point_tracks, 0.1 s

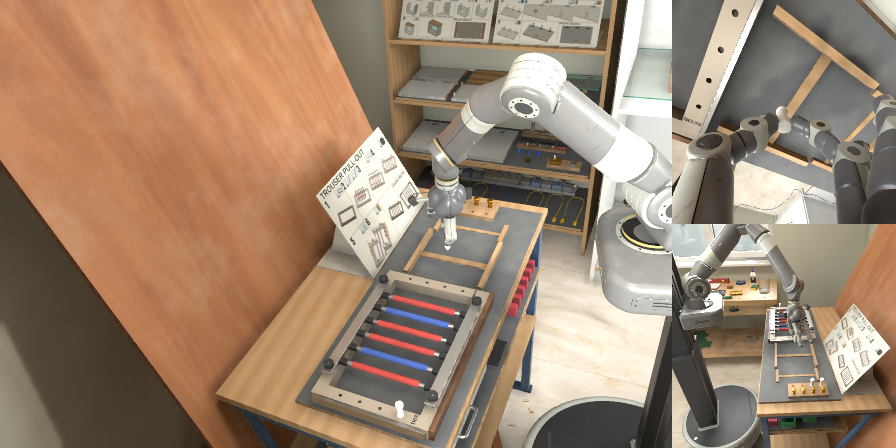R 308 30 1746, 12 76 64, -3 -64 77, 10, tips 0 -17 175, 30 103 173, 0 16 177, -30 96 175. Base. Camera 2060, -12 -81 -58
0: (445.9, 199.7, 1.670)
1: (447.1, 237.4, 1.735)
2: (445.2, 230.3, 1.758)
3: (0.000, -0.017, 0.175)
4: (0.030, 0.103, 0.173)
5: (0.000, 0.016, 0.177)
6: (-0.030, 0.096, 0.175)
base: (0.000, 0.000, 0.000)

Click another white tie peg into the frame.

0: (438.5, 213.6, 1.624)
1: (439.8, 250.5, 1.692)
2: (438.6, 245.5, 1.707)
3: (0.000, 0.007, 0.163)
4: (0.030, 0.100, 0.174)
5: (0.000, -0.019, 0.157)
6: (-0.030, 0.095, 0.176)
